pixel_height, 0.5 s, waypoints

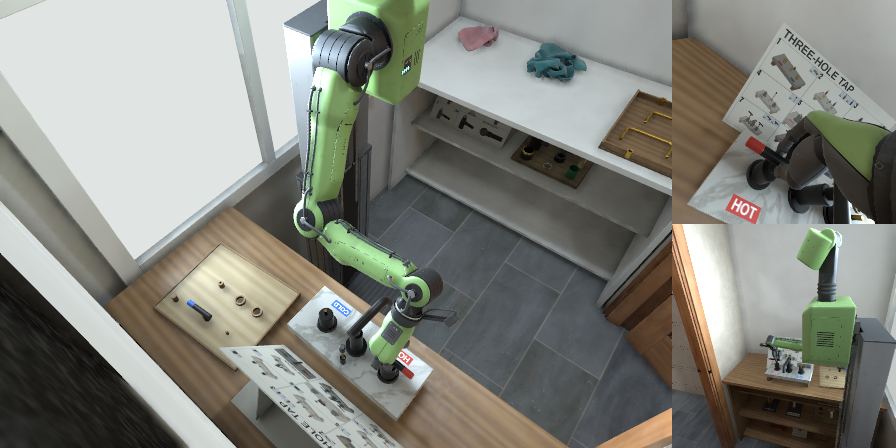R 90 988 381, 3 99 10, -69 9 -72, 7, tips 15 36 123, 25 57 126, 5 58 125, -10 44 56. Camera 1160, -3 79 62, 100 3 0

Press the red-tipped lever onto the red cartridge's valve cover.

R388358170501493502493t504532485i495481492m500483492r500500500
